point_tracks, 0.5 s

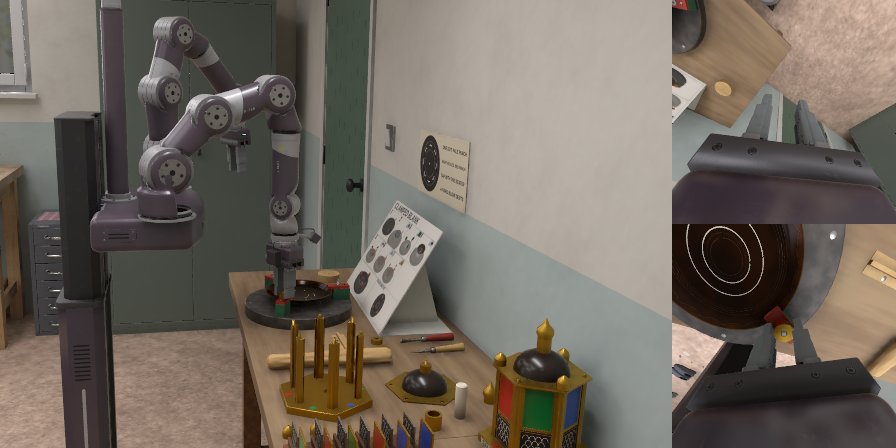R -131 172 1808, -2 98 21, 69 17 -71, 27. L -304 -175 2193, 4 96 28, -66 -19 72, 34. Base. Camera 1470, 3 -98 -22
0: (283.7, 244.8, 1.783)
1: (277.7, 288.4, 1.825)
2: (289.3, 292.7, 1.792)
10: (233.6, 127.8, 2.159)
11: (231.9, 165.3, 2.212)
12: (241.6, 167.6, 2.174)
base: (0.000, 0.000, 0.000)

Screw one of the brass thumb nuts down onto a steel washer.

0: (284.0, 244.5, 1.783)
1: (275.6, 287.5, 1.830)
2: (291.9, 293.0, 1.788)
10: (233.6, 127.8, 2.159)
11: (231.9, 165.4, 2.213)
12: (241.7, 167.6, 2.174)
